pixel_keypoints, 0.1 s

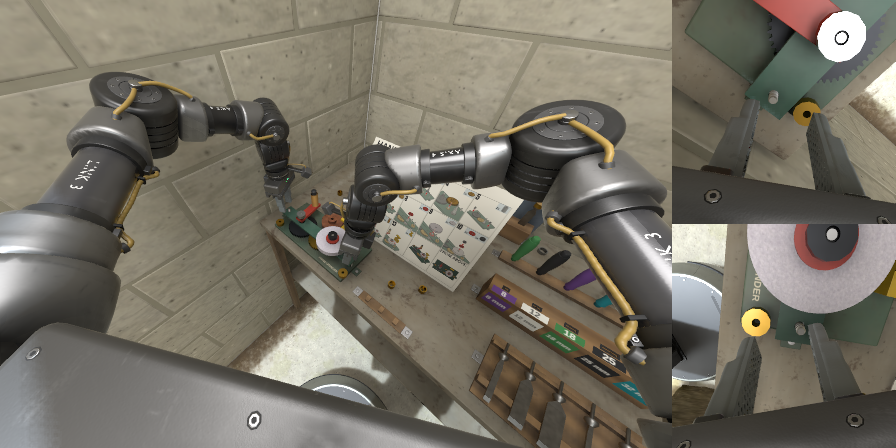R 36 81 621, -12 59 80, 34 -73 59, 38. L -169 -68 750, -1 64 77, -27 74 -62, 38. Base. Camera 618, 0 -65 -76

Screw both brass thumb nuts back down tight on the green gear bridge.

R515508495510561490509534494 L439427499446480497446462499 B500500500
